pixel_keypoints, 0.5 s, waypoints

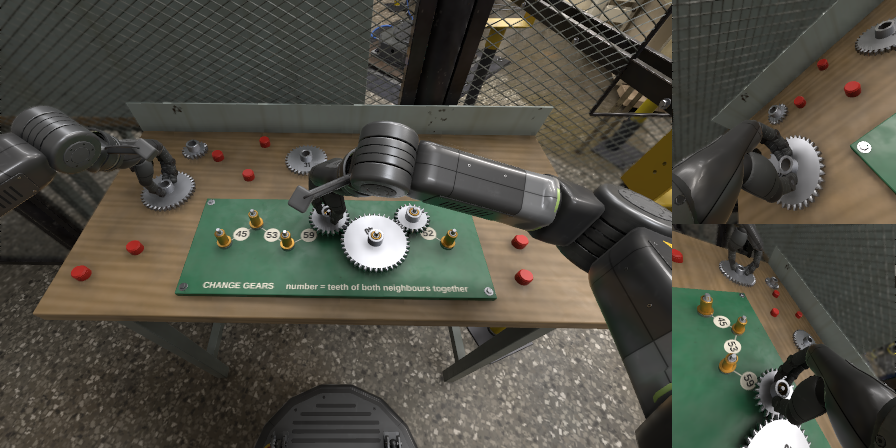R -13 -23 556, -1 59 81, -52 -69 50, 19, tips 14 29 124, 25 62 126, 5 64 125, -10 43 56, -22 42 51. L -359 -84 637, 0 59 81, -7 81 -59, 24, tips 15 -27 124, 24 -65 125, 7 -66 125, -10 -40 66, -22 -39 59. Base. Head 0 50. Camera 481, 0 -59 -81

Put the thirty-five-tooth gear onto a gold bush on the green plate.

R491408504495488510489475496t503530488i496483494m500485493r500500500l501499501 L299369500327446508331433492t501487497i498507498m499507498r500500497l501500497 B500500500
